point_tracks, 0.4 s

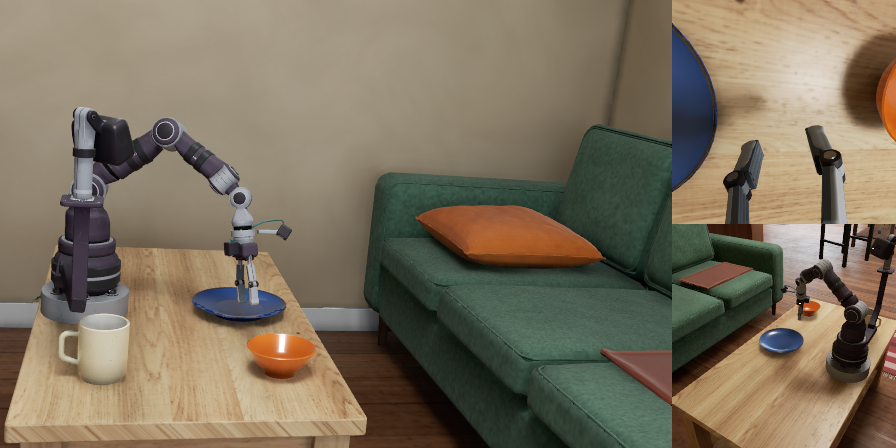R -171 139 1628, 6 100 4, 57 0 -82, 36. Camera 597, 10 -97 -22
0: (242.1, 233.0, 1.623)
1: (239.5, 293.9, 1.651)
2: (253.4, 296.0, 1.605)

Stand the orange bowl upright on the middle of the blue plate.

0: (234.9, 244.1, 1.560)
1: (240.8, 310.0, 1.568)
2: (259.7, 304.8, 1.529)
